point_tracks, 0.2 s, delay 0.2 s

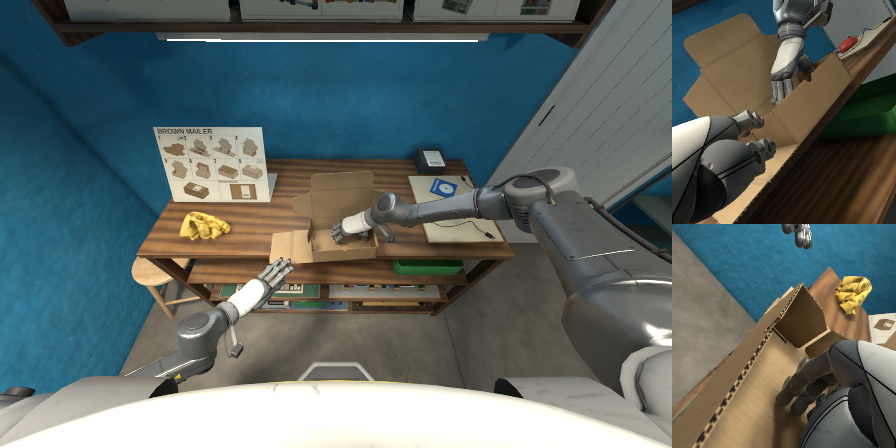R 51 59 843, -4 44 90, -100 3 -6, 69, tips 12 8 133, 26 93 135, 7 94 135, -11 94 131. L -196 226 707, 23 30 93, -52 84 -15, 39, tips 30 -105 101, 29 -155 105, 5 -165 110, -19 -157 105. Base. Head 0 52. Camera 1544, 0 -61 -79
0: (352.1, 225.0, 0.736)
1: (360.4, 238.3, 0.846)
2: (336.8, 239.1, 0.841)
3: (0.012, 0.008, 0.133)
4: (0.026, 0.093, 0.135)
5: (0.007, 0.094, 0.135)
6: (-0.011, 0.094, 0.131)
10: (251.2, 294.1, 0.596)
11: (267.7, 302.9, 0.703)
12: (278.2, 286.2, 0.711)
13: (0.030, -0.105, 0.101)
14: (0.029, -0.155, 0.105)
15: (0.005, -0.165, 0.110)
16: (-0.019, -0.157, 0.105)
base: (0.000, 0.000, 0.000)
head: (0.001, 0.912)

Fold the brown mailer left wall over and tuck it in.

0: (351.5, 227.0, 0.739)
1: (361.1, 239.6, 0.849)
2: (336.5, 240.7, 0.845)
3: (0.011, 0.008, 0.133)
4: (0.027, 0.101, 0.135)
6: (-0.011, 0.095, 0.131)
10: (259.4, 306.7, 0.658)
11: (276.1, 308.5, 0.770)
12: (283.8, 292.7, 0.772)
13: (0.031, -0.105, 0.101)
14: (0.029, -0.154, 0.105)
16: (-0.019, -0.156, 0.106)
